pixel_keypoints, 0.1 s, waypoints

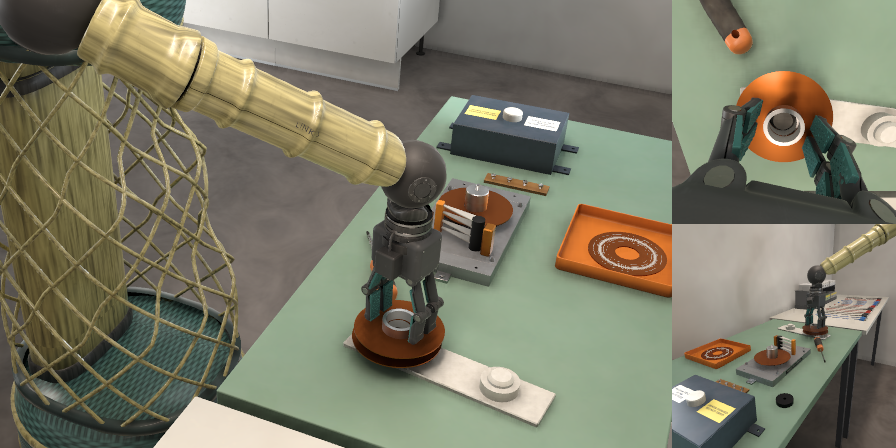R 91 129 1308, -3 84 55, 76 37 -53, 64. Camera 1701, 3 -84 -54

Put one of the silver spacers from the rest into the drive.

R568533502540619502587656502
